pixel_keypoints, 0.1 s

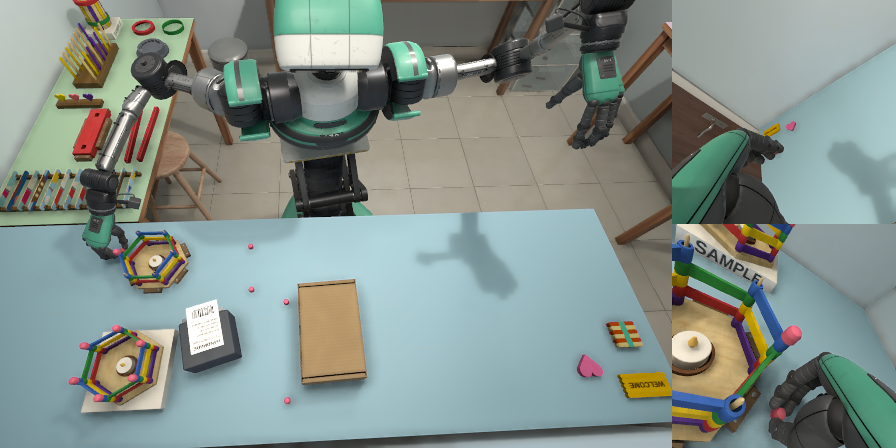R -619 74 971, -1 48 88, -32 83 -46, 7, tips 15 35 124, 24 56 125, 6 57 125, -10 40 61, -21 40 55. L 484 -214 711, -1 49 87, -20 -85 48, 96, tips 15 12 123, 21 -106 124, 4 -106 125, -13 -107 122, -28 -104 102. Base. Camera 912, 1 -48 -88

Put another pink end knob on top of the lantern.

R261508500288533498284541502t501508498i499495498m500495498r500500498l500500498 L767273500 B500500500
